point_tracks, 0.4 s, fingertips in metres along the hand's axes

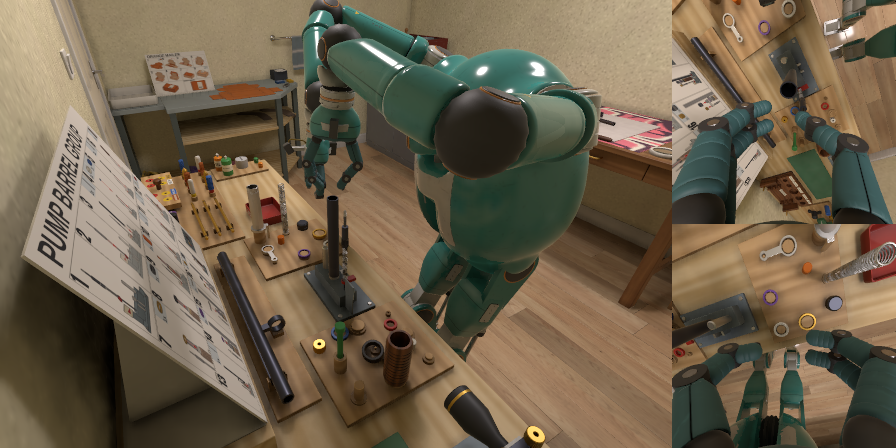R -54 -82 927, -8 87 49, -24 -49 84, 43, tips 0 -30 129, 12 29 131, -12 29 131. L -10 -84 702, -8 83 56, 99 10 -2, 24, tips 0 21 146, 12 -22 147, -12 -19 146. Base. Camera 617, -1 -84 -54
0: (316.7, 146.2, 0.868)
1: (316.6, 196.6, 0.900)
2: (311.9, 186.5, 0.953)
3 thumb: (0.000, -0.030, 0.129)
4 index: (0.012, 0.029, 0.131)
5 middle: (-0.012, 0.029, 0.131)
10: (334.5, 119.3, 0.635)
11: (341.0, 181.1, 0.701)
12: (318.6, 178.8, 0.702)
13 thumb: (0.000, 0.021, 0.146)
14 index: (0.012, -0.022, 0.147)
15 middle: (-0.012, -0.019, 0.146)
base: (0.000, 0.000, 0.000)

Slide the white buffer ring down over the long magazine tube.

0: (324.0, 180.8, 0.902)
1: (321.8, 227.3, 0.941)
2: (326.0, 215.0, 0.993)
3 thumb: (0.000, -0.031, 0.129)
4 index: (0.012, 0.030, 0.131)
5 middle: (-0.012, 0.030, 0.131)
10: (353.3, 118.0, 0.600)
11: (353.1, 180.4, 0.676)
12: (332.1, 183.4, 0.654)
13 thumb: (0.000, 0.022, 0.146)
14 index: (0.012, -0.021, 0.147)
15 middle: (-0.012, -0.020, 0.146)
